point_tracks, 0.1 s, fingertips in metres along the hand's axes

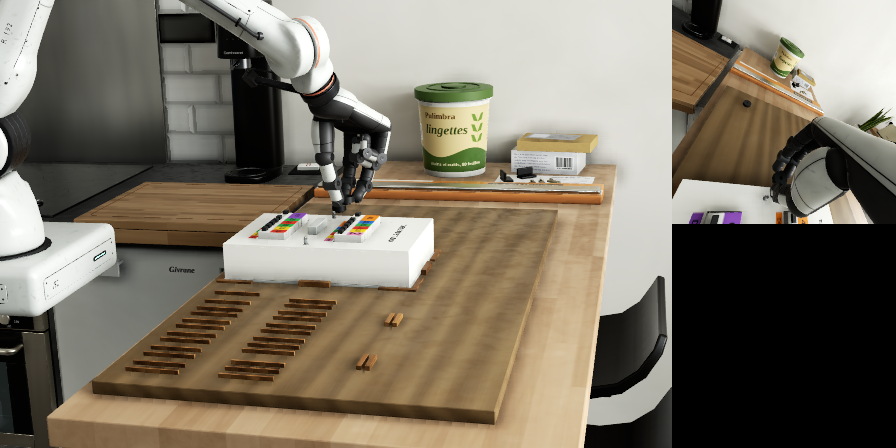R 16 -55 1902, 4 97 24, 62 -21 75, 17, tips 21 45 177, 34 82 178, 9 84 178, -15 61 80, -31 60 73. Base. Camera 544, -4 -97 -25
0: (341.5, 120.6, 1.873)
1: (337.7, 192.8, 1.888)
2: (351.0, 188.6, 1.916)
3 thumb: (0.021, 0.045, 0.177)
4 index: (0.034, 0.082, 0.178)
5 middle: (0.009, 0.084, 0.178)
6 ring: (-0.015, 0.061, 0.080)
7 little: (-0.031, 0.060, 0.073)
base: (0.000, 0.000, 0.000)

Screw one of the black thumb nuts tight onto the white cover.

0: (336.9, 121.9, 1.863)
1: (336.3, 193.6, 1.883)
2: (341.0, 190.9, 1.902)
3 thumb: (0.020, 0.059, 0.173)
4 index: (0.032, 0.075, 0.176)
5 middle: (0.008, 0.077, 0.175)
6 ring: (-0.015, 0.062, 0.079)
7 little: (-0.030, 0.059, 0.073)
